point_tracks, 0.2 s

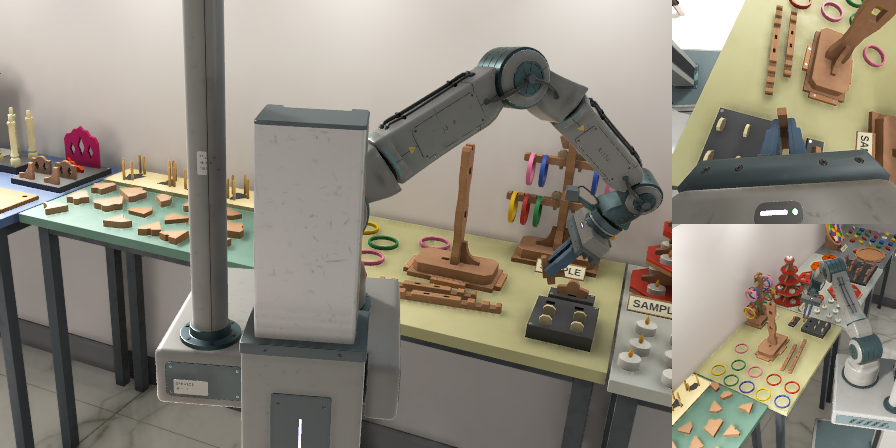R 430 85 1467, -57 65 50, 11 -55 83, 10. Base. Camera 692, 4 -93 -36
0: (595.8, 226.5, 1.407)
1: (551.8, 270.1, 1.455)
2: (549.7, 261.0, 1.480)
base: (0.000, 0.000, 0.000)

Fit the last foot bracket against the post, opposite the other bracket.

0: (586.8, 219.6, 1.410)
1: (547.4, 265.3, 1.462)
2: (544.8, 258.8, 1.478)
